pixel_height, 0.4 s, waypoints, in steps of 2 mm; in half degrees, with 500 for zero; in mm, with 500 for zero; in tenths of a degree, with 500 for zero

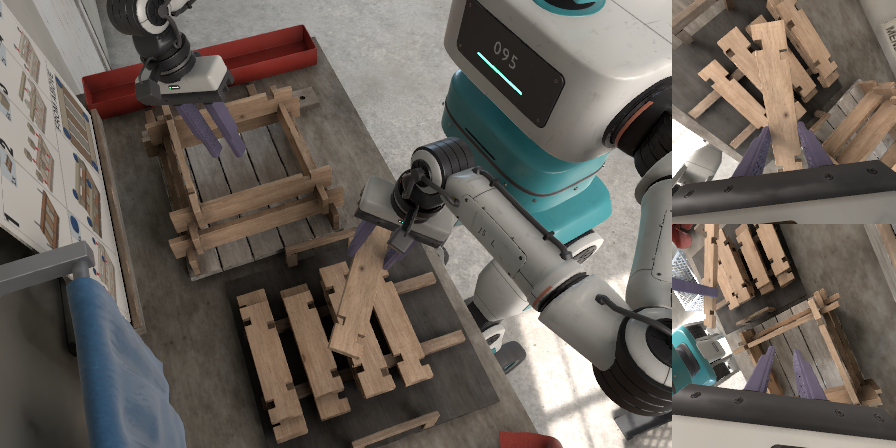R -176 681 590, 28 96 -6, -93 29 22, 34. L 62 760 434, -28 96 7, -93 -28 24, 49. Base. Camera 1709, 1 84 54, 100 -1 0

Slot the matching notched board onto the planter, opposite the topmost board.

R262155518490548479500 L356230489511546521490 B500500500
